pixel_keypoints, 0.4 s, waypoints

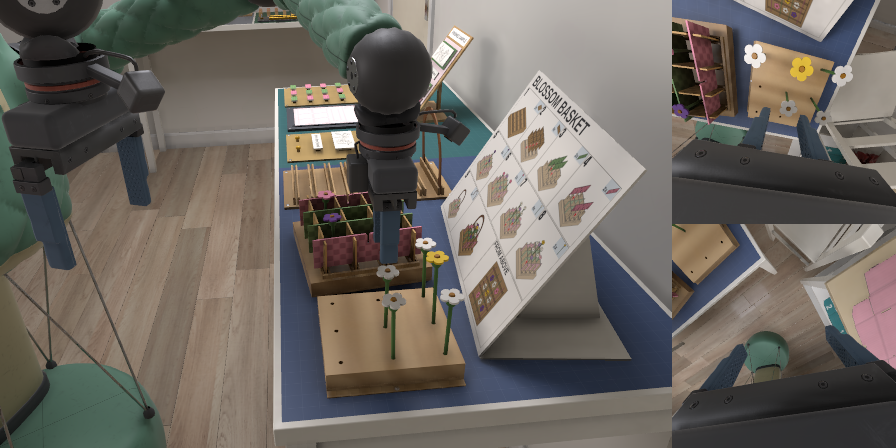R -217 -3 534, 3 87 49, -26 48 -84, 110. L 60 23 700, 2 87 49, 10 48 -87, 39. Camera 516, -3 -87 -48

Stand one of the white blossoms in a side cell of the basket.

R237306500 L552435521554586519546547518
